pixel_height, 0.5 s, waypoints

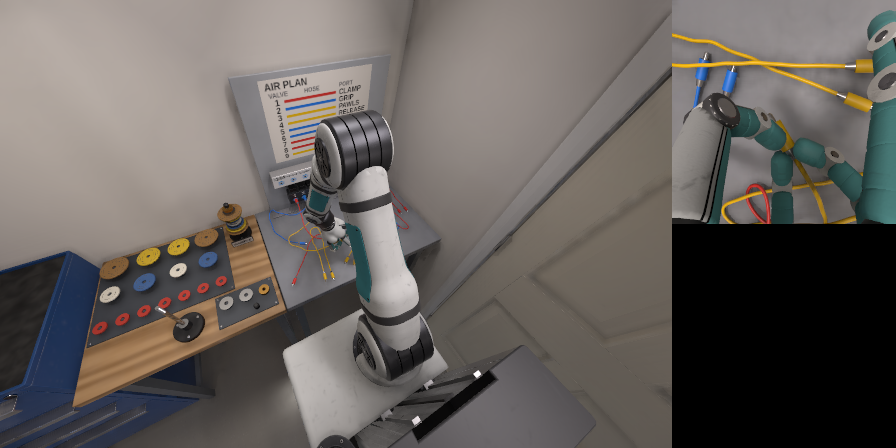R 25 763 551, 35 92 19, -81 40 -43, 12, tips 0 -11 130, 94 -31 143, 10 11 132, -10 11 132, -96 -31 142. Base. Camera 820, 0 77 64, 100 0 0

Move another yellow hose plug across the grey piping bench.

R332248071504541510497t500500499i501500500m497499498r503499498l502500501 B500501500
